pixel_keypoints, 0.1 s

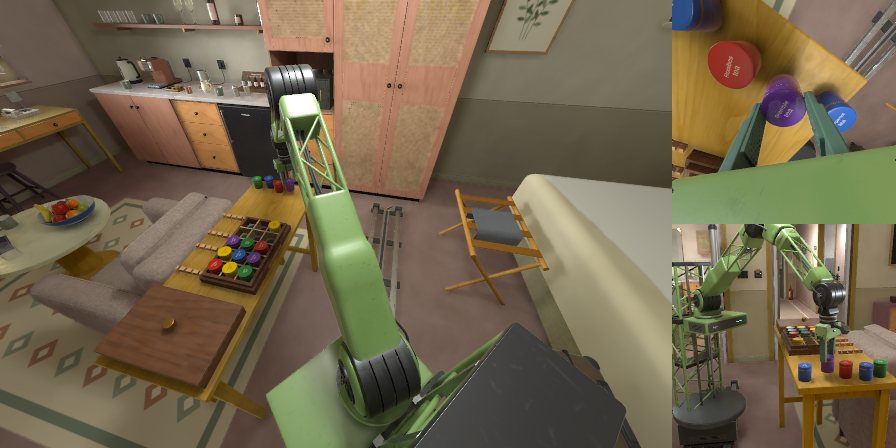R -252 -224 1207, 0 71 70, 86 -36 37, 49. Base. Camera 754, 0 -72 -70

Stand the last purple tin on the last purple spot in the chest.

R444410459444444464453439459 B500500500
